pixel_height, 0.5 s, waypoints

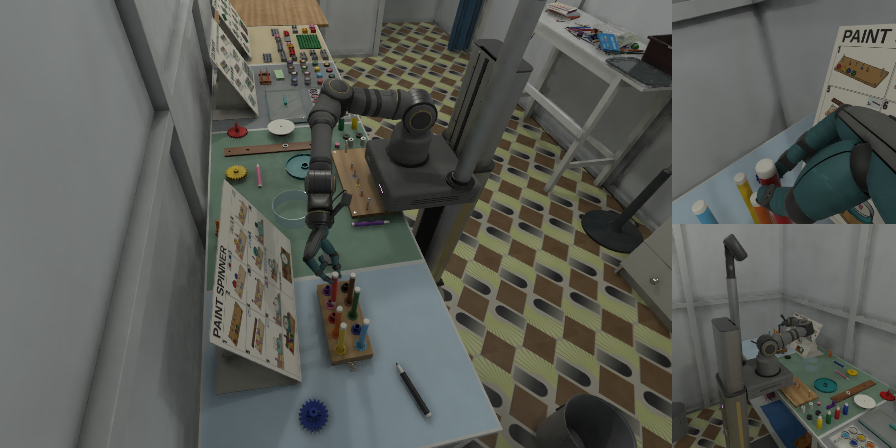R 26 648 432, 58 54 -61, -73 1 -68, 2, tips 13 29 104, 13 50 105, 5 38 53. Base. Camera 858, 4 74 67, 100 -5 0

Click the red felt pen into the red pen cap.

R335284180495499497498t501505499i500496499m500500502
